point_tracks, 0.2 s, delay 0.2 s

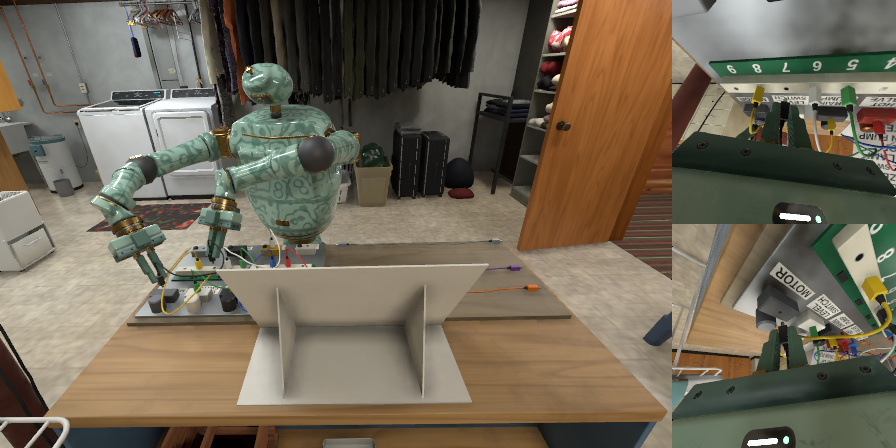R -444 130 787, 49 87 5, 59 -37 72, 12. L -343 81 883, -17 98 -12, 94 12 -33, 12. Base. Camera 537, -3 -90 -43
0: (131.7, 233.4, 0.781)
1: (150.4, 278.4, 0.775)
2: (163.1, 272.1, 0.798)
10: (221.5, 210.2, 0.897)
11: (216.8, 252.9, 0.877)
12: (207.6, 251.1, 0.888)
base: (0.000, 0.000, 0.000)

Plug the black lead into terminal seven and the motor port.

0: (131.8, 233.8, 0.782)
1: (152.9, 277.6, 0.781)
2: (160.9, 273.6, 0.795)
10: (221.7, 210.6, 0.898)
11: (215.3, 252.9, 0.880)
12: (209.5, 251.8, 0.887)
